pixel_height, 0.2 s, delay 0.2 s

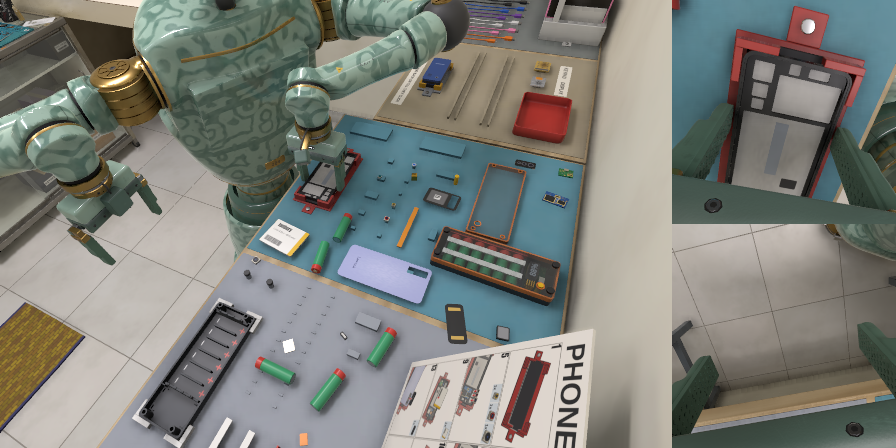R -411 510 425, 0 100 1, 42 -1 91, 110. L -81 585 607, 0 100 -2, -90 1 44, 77. Base. Camera 610, -7 77 63, 100 9 0

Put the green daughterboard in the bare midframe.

R131231099 L330166058502476500464 B500500500
